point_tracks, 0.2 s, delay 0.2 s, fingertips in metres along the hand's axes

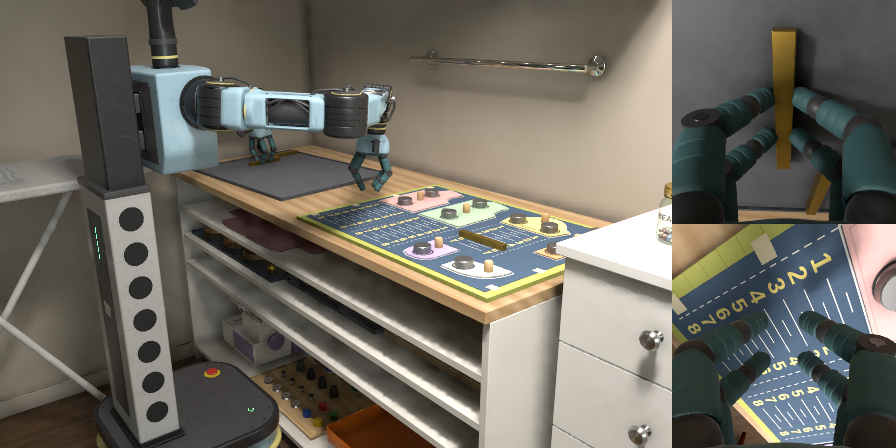R 85 -102 1689, -8 95 29, 99 4 14, 22, tips 18 -19 131, 19 19 131, -19 19 131, -19 -19 131. L -255 -231 2322, 11 92 37, -67 -21 71, 9, tips 19 12 131, 19 -13 131, -19 -13 131, -19 12 131. Base. Camera 506, -4 -95 -31
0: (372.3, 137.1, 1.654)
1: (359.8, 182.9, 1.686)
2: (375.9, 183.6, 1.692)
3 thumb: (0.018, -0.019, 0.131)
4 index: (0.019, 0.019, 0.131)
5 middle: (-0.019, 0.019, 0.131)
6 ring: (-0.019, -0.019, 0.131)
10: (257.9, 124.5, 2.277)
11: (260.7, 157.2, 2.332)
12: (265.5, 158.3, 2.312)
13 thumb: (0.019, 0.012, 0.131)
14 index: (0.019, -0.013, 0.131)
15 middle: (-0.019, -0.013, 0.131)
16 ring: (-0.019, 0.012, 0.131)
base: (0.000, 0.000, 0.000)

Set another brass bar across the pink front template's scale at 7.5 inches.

0: (372.4, 136.9, 1.654)
1: (359.9, 182.7, 1.686)
2: (375.9, 183.5, 1.692)
4 index: (0.019, 0.020, 0.131)
6 ring: (-0.019, -0.020, 0.131)
10: (257.5, 120.7, 2.274)
11: (261.0, 153.6, 2.326)
12: (264.3, 154.4, 2.312)
13 thumb: (0.019, -0.015, 0.114)
14 index: (0.019, 0.027, 0.102)
15 middle: (-0.019, 0.026, 0.103)
16 ring: (-0.019, -0.026, 0.103)
